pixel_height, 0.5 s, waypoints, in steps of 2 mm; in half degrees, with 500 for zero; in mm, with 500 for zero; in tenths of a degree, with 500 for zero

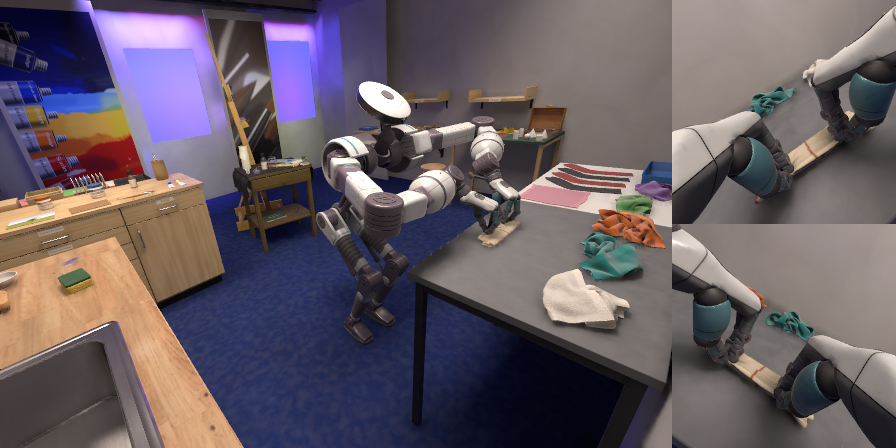R 561 567 1116, 20 98 -1, 73 -16 -66, 0, tips 20 51 153, 31 61 155, 5 61 154. L 663 568 1191, -3 99 -16, -52 12 84, 0, tips 20 -46 153, 30 -62 155, 6 -62 153. Base. Camera 1407, -3 41 91, 100 8 0

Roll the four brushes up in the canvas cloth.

R484228418501500501501t503518494i498489496m501495497 L501218418502500502500t502492498i499507498m500499500
